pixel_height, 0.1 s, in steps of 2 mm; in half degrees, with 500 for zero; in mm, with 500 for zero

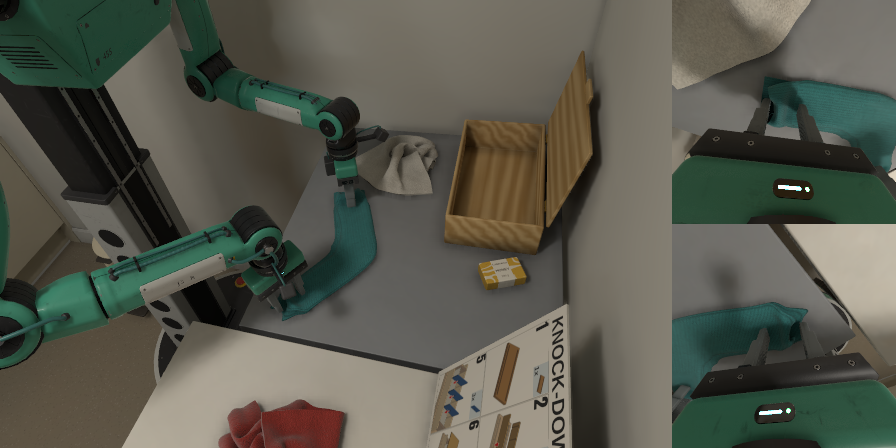R -196 772 540, 6 100 5, -78 8 -61, 46. L -67 773 819, 1 100 -7, 10 -7 -99, 40. Camera 1616, -9 72 68, 99 13 0

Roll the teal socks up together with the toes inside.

R284302420 L348189424500500500500
